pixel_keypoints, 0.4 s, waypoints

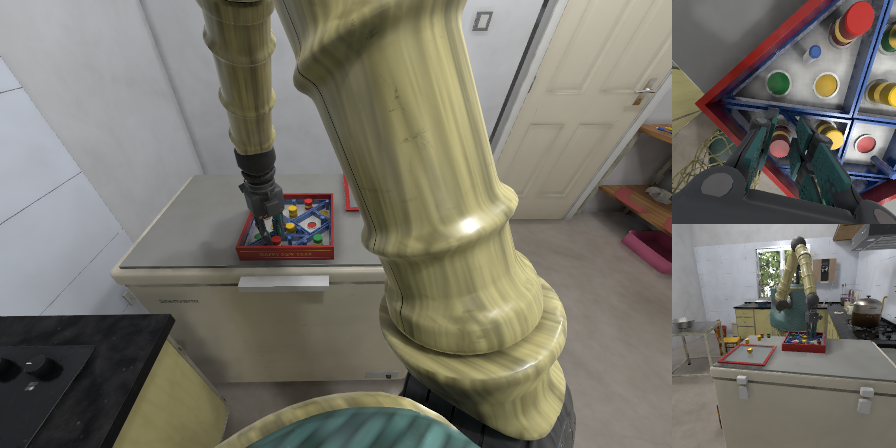R -176 26 704, 0 77 64, 80 -38 46, 25. Base. Head -43 40. Camera 1387, 0 -77 -64

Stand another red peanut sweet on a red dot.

R428460502426520497446507507 B500500500
